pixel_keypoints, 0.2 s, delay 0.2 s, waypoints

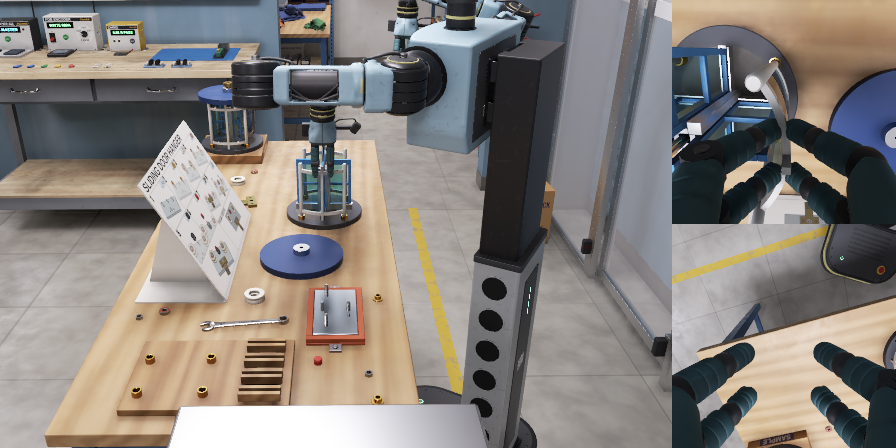R 199 -464 1946, -2 90 43, -26 41 -87, 40, tips 19 -28 131, 19 28 131, -19 28 131, -19 -29 131. L -33 -130 1647, -1 89 46, 0 46 -89, 0, tips 19 7 130, 19 -8 131, -19 -8 130, -19 7 131. Base. Camera 755, -1 -90 -44

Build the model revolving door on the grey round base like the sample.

R570198500569258500565264500t500500500i500501500m500501500r500499500 L485354502486426500486419504t500496497i500509496m500508496r500492497 B499500500
